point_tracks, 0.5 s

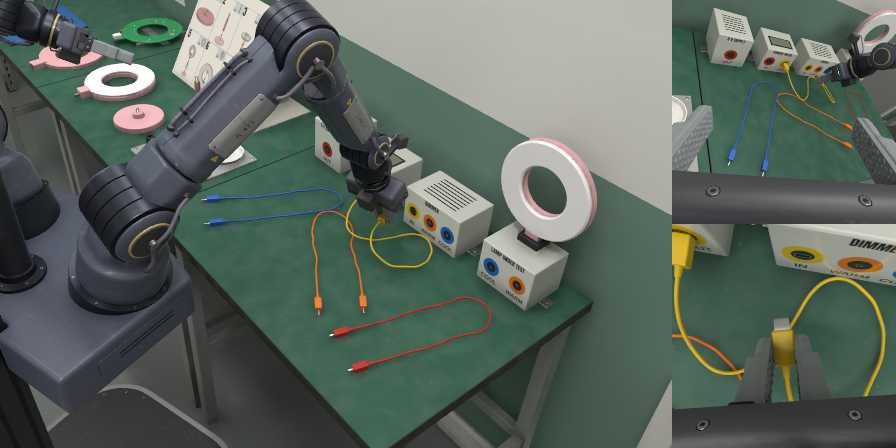R 98 -20 1394, 21 52 83, 80 39 -45, 16. L -401 -320 1321, 90 29 34, 27 24 -93, 110. Base. Camera 934, 2 -78 -63
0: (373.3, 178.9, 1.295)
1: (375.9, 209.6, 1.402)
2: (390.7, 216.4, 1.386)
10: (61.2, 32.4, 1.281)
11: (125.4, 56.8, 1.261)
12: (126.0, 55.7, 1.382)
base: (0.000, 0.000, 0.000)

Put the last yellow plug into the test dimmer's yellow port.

0: (386.7, 176.5, 1.338)
1: (397.0, 209.7, 1.437)
2: (403.5, 214.4, 1.425)
10: (61.0, 32.4, 1.281)
11: (125.2, 56.8, 1.261)
12: (125.9, 55.6, 1.382)
